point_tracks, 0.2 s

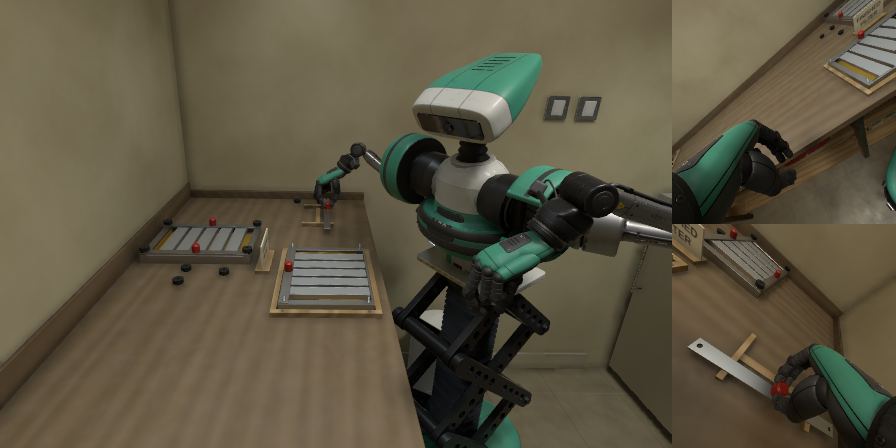R -32 -74 1548, -3 92 38, -100 -2 -5, 14, tips 15 30 124, 24 58 125, 6 61 125, -10 43 56, -22 42 51. L 249 132 694, -2 92 38, 100 0 5, 16, tips 15 -31 125, 23 -61 126, 7 -62 126, -10 -40 66, -21 -39 59. Base. Camera 573, 3 -93 -38
0: (327.0, 170.0, 1.502)
1: (330.8, 202.5, 1.548)
2: (321.3, 202.3, 1.547)
3: (0.015, 0.030, 0.124)
4: (0.024, 0.058, 0.125)
5: (0.006, 0.061, 0.125)
6: (-0.010, 0.043, 0.056)
7: (-0.022, 0.042, 0.051)
10: (501.6, 236.8, 0.648)
11: (500.2, 304.5, 0.695)
12: (478.5, 304.8, 0.693)
13: (0.015, -0.031, 0.125)
14: (0.023, -0.061, 0.126)
15: (0.007, -0.062, 0.126)
16: (-0.010, -0.040, 0.066)
17: (-0.021, -0.039, 0.059)
base: (0.000, 0.000, 0.000)

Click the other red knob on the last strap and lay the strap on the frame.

0: (326.9, 172.1, 1.504)
1: (328.8, 204.4, 1.551)
2: (323.2, 204.3, 1.550)
3: (0.016, 0.043, 0.120)
4: (0.023, 0.053, 0.123)
5: (0.006, 0.054, 0.123)
7: (-0.021, 0.042, 0.051)
10: (501.5, 236.8, 0.648)
11: (500.0, 304.4, 0.695)
12: (478.4, 304.7, 0.693)
17: (-0.021, -0.039, 0.058)
